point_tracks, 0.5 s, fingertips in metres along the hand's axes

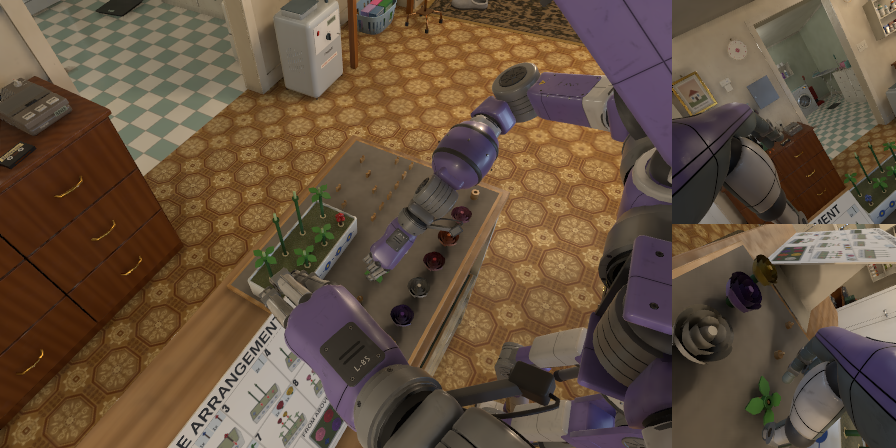R 98 97 1012, -26 38 88, -61 65 -46, 32, tips 15 14 124, 15 79 126, 6 43 74, -10 40 66. L -8 102 440, -17 22 96, 63 78 -6, 96, tips 15 12 123, 21 -106 124, 4 -106 125, -13 -107 122. Base. Camera 909, -7 -62 -78
0: (397.8, 247.5, 0.905)
1: (383.7, 257.3, 1.023)
2: (371.0, 272.8, 1.000)
3 thumb: (0.015, 0.014, 0.124)
4 index: (0.015, 0.079, 0.126)
5 middle: (0.006, 0.043, 0.074)
6 ring: (-0.010, 0.040, 0.066)
10: (352.9, 326.1, 0.324)
11: (364.1, 371.4, 0.436)
12: (291.3, 279.8, 0.443)
13 thumb: (0.015, 0.012, 0.123)
14 index: (0.021, -0.106, 0.124)
15 middle: (0.004, -0.106, 0.125)
16 ring: (-0.013, -0.107, 0.122)
base: (0.000, 0.000, 0.000)

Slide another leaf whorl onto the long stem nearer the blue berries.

0: (397.4, 251.6, 0.917)
1: (382.1, 262.6, 1.032)
2: (372.6, 274.3, 1.014)
3 thumb: (0.015, 0.024, 0.125)
4 index: (0.015, 0.069, 0.126)
6 ring: (-0.010, 0.040, 0.065)
10: (352.7, 326.6, 0.324)
11: (364.0, 371.8, 0.436)
12: (291.1, 280.2, 0.443)
